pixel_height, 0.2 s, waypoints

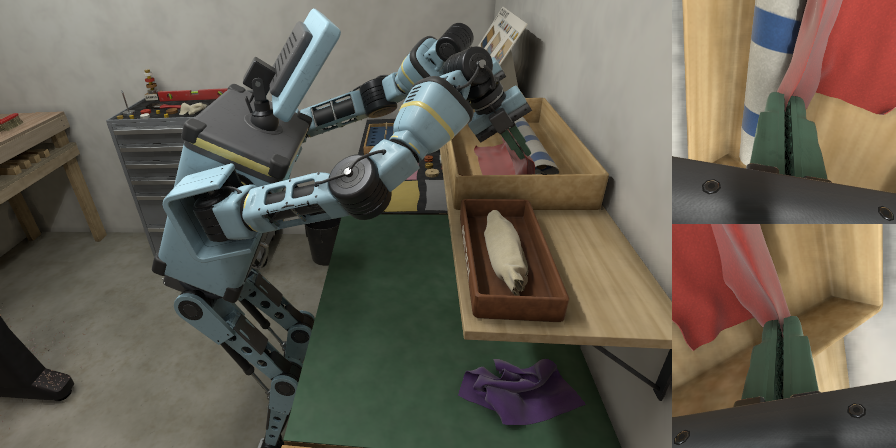R 354 385 877, 57 81 -10, 80 -58 -13, 2. L 386 384 1132, 57 81 -10, -80 58 15, 2. Base. Camera 833, -4 52 86, 100 8 0

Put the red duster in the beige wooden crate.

R527156434501500500498 L504116436500500500499 B500500500
